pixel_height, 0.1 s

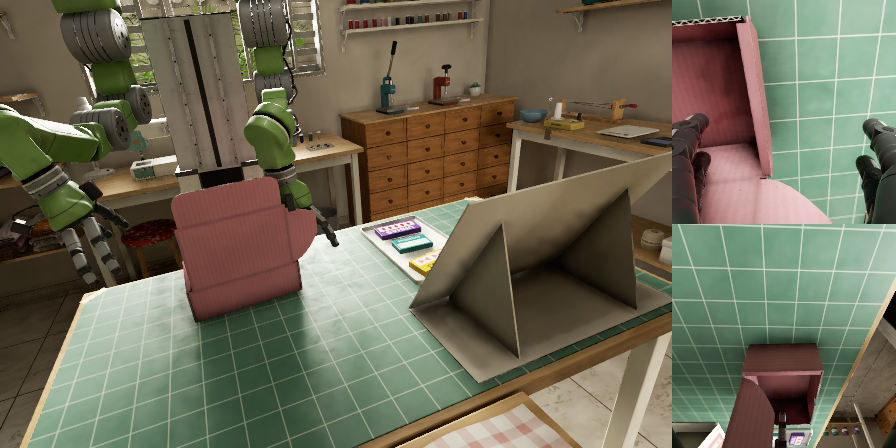R -433 305 613, 32 94 14, -40 0 92, 126, tips 19 -101 127, 18 102 129, -18 102 129, -18 -102 129. L -114 373 714, 8 100 2, 96 -8 28, 126, tips 18 74 147, 18 -71 148, -18 -74 147, -18 74 146. Base. Camera 453, -4 41 91, 100 9 0

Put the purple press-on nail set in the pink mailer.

R113250157t500500500i500501500m500500500r500500500 L297243089500500500500t500500500i500498499m500500500r500500500 B500500500
